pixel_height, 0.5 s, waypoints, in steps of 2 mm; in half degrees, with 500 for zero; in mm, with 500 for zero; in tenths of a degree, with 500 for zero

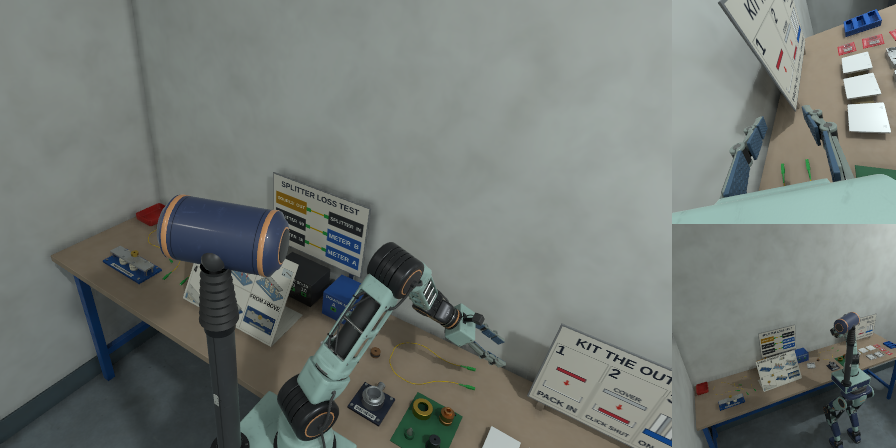R 551 959 903, 83 55 -6, -21 22 -95, 64. Base. Camera 1977, 4 53 85, 100 -8 0

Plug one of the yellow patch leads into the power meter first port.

R466372438478507517500 B500500500
